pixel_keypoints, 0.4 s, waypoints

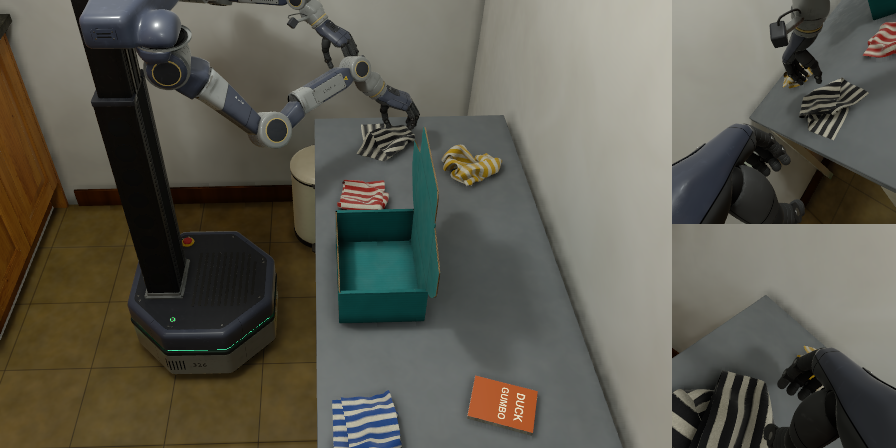R 182 -295 1985, 10 71 70, 99 -14 1, 43, tips 15 18 124, 21 75 125, 4 75 125, -13 76 121, -28 78 110. L 10 -489 2111, 13 76 63, -87 -22 44, 43, tips 15 -18 124, 21 -75 125, 4 -76 126, -13 -76 122, -28 -78 109. Base. Camera 2044, 0 -72 -69

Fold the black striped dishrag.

R544303493532355496557357489t500500500i500500500m500500500r500499500l500500500 L497208500494261499510265501t500500500i500500500m500500500r500500500l500500500 B500500500
